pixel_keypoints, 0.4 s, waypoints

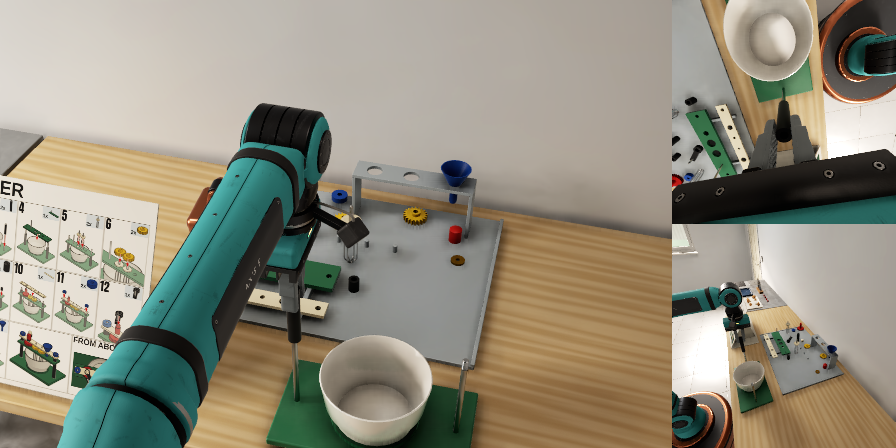R -54 89 1047, 0 78 62, -24 60 -76, 17. Base. Camera 1801, 0 -78 -62

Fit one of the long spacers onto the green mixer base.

R455559543461649538454674542 B500500500
